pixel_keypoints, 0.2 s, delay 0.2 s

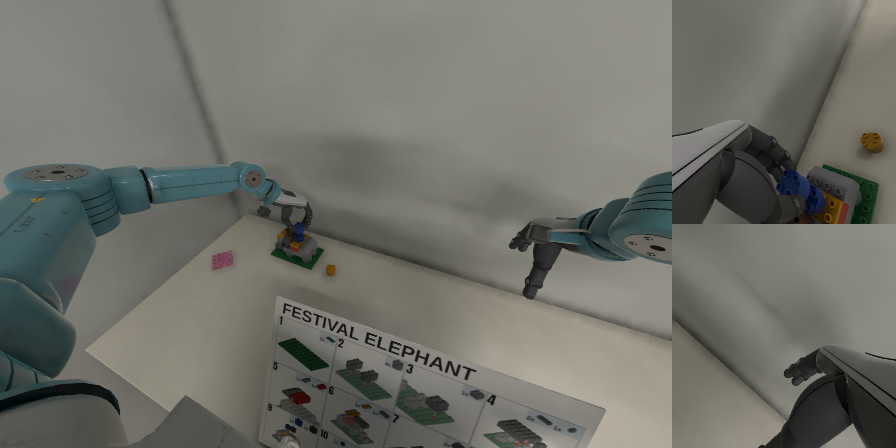R 344 77 411, 0 76 65, 40 -60 70, 96, tips 15 -12 123, 21 106 124, 4 106 125. L -117 5 692, 0 76 65, -82 37 -44, 23, tips 15 -29 123, 25 -67 125, 6 -67 125. Base. Camera 585, 0 -76 -65

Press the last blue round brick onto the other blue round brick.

R728484500 L456456508457507512465502502t502473490i498514496m500514495 B500500500
